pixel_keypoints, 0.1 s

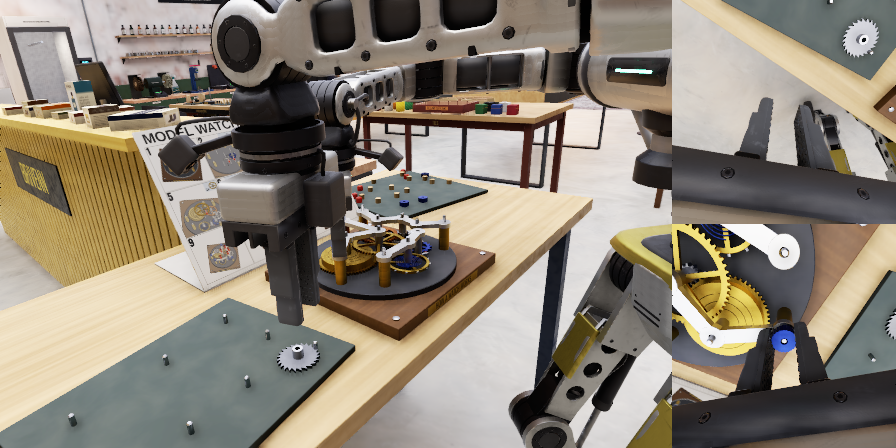R 5 32 670, 7 93 36, 0 36 -93, 20. L -32 67 383, 7 93 36, 39 -36 85, 22. Base. Camera 363, -7 -93 -36

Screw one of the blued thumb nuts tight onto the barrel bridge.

R496415500505526485499534516 L446412500473595500451631500 B500500500
